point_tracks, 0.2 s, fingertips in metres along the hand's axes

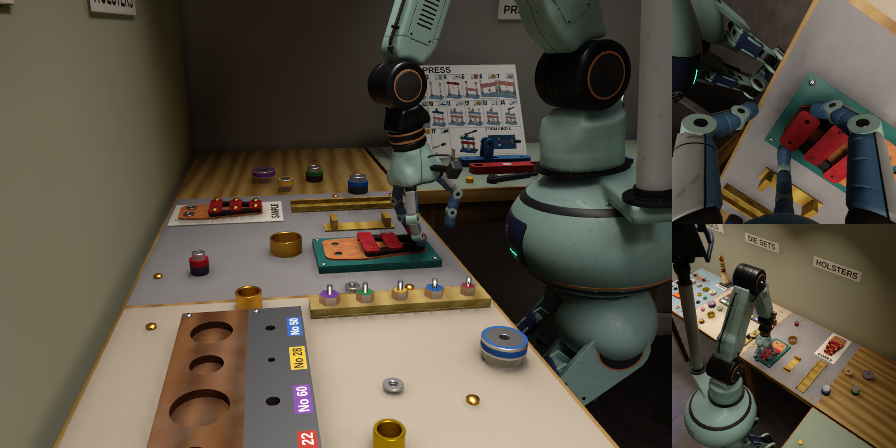R 157 5 971, 25 90 37, -96 28 -4, 67, tips 0 -41 146, 36 20 147, -36 21 147. Base. Camera 379, 0 -94 -33
0: (411.8, 161.6, 0.926)
1: (448.6, 219.1, 0.972)
2: (401.5, 233.0, 0.969)
3 thumb: (0.000, -0.041, 0.146)
4 index: (0.036, 0.020, 0.147)
5 middle: (-0.036, 0.021, 0.147)
base: (0.000, 0.000, 0.000)

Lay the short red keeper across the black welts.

0: (411.1, 164.2, 0.928)
1: (447.0, 221.4, 0.975)
2: (401.6, 235.0, 0.971)
3 thumb: (0.000, -0.042, 0.146)
4 index: (0.033, 0.020, 0.147)
5 middle: (-0.034, 0.021, 0.146)
